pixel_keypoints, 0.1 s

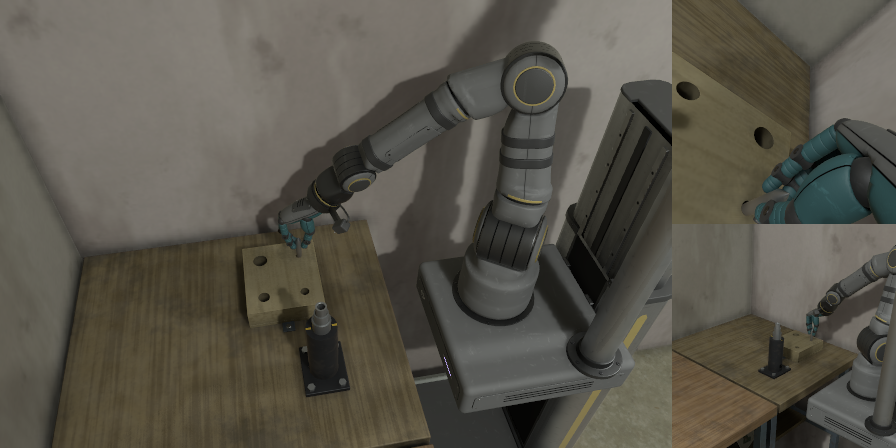R -74 36 1117, 1 70 71, -99 -11 12, 7, tips 13 27 105, 18 47 106, 4 46 105. Camera 1724, -1 -70 -71

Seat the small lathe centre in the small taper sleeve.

R457458500466527500456525500t500507499i499494499m500500499
